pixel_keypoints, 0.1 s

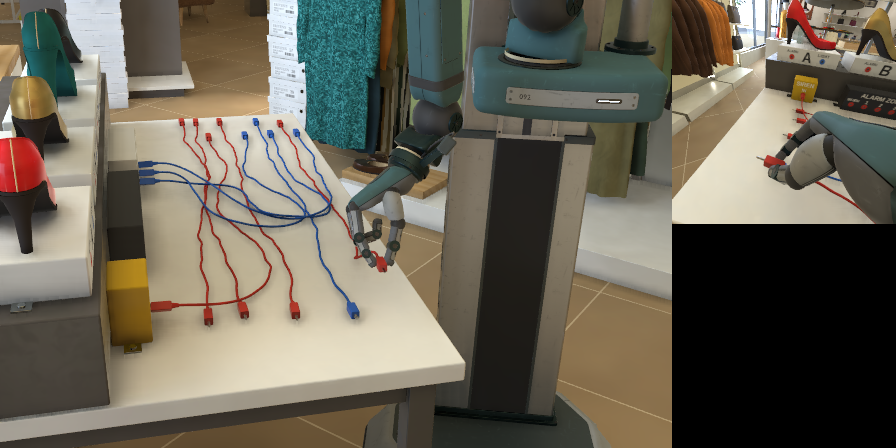R 63 49 1212, 10 99 -13, -99 9 -7, 2, tips 15 33 124, 16 57 125, 7 44 66. Base. Camera 628, 2 -91 -41

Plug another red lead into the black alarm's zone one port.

R515391504527508499515510501t501510497i501492497m500500497 B500500500
